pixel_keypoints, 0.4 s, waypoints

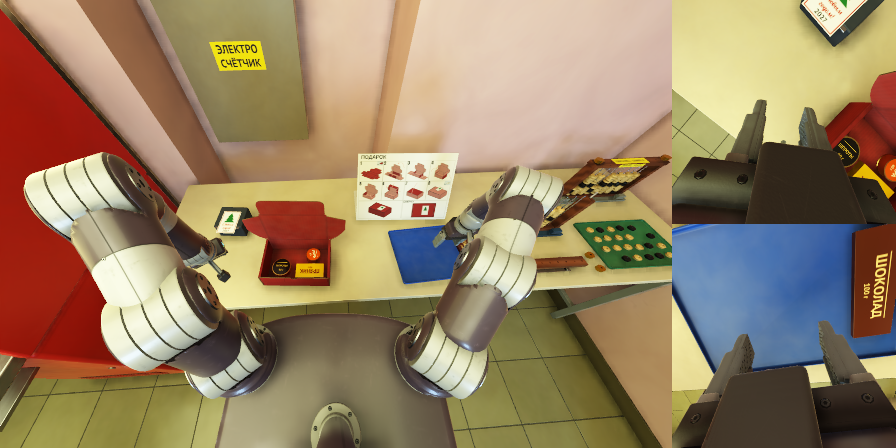R 425 70 864, -5 50 86, 99 -7 10, 73. L -397 102 736, -26 19 94, 83 -46 33, 38. Base. Head 0 54. Camera 853, 0 -58 -81

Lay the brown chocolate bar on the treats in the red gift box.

R650503541621526540642521538 L369541500388538500370552500 B500500500
